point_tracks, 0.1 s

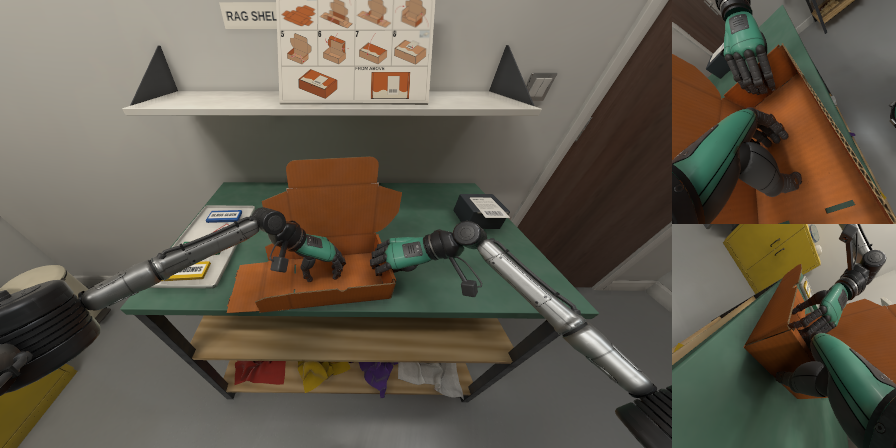R 139 126 600, -17 48 86, -98 -4 -17, 4, tips 16 50 123, 21 68 124, 4 70 124, -12 72 121, -27 74 109. L -35 138 595, 0 76 65, -98 12 -14, 53, tips 15 -13 124, 21 -79 125, 4 -82 125, -13 -82 121, -27 -84 109. Base. Head 0 33. Camera 1320, 0 -77 -63
0: (406.9, 253.8, 0.497)
1: (391.2, 270.0, 0.602)
2: (382.6, 269.9, 0.598)
3: (0.016, 0.050, 0.123)
4: (0.021, 0.068, 0.124)
5: (0.004, 0.070, 0.124)
6: (-0.012, 0.072, 0.121)
7: (-0.027, 0.074, 0.109)
10: (319.8, 243.2, 0.517)
11: (308.1, 277.0, 0.590)
12: (335.2, 272.9, 0.600)
13: (0.015, -0.013, 0.124)
14: (0.021, -0.079, 0.125)
15: (0.004, -0.082, 0.125)
16: (-0.013, -0.082, 0.121)
17: (-0.027, -0.084, 0.109)
base: (0.000, 0.000, 0.000)
head: (0.000, 0.574)

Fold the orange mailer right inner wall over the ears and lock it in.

0: (397.3, 244.4, 0.510)
1: (389.2, 271.3, 0.599)
2: (381.8, 271.4, 0.598)
3: (0.021, 0.087, 0.101)
4: (0.020, 0.053, 0.119)
5: (0.004, 0.063, 0.122)
6: (-0.012, 0.065, 0.120)
7: (-0.027, 0.071, 0.109)
10: (318.7, 247.7, 0.524)
11: (307.4, 280.9, 0.596)
12: (334.6, 276.5, 0.607)
13: (0.017, -0.014, 0.125)
14: (0.021, -0.083, 0.126)
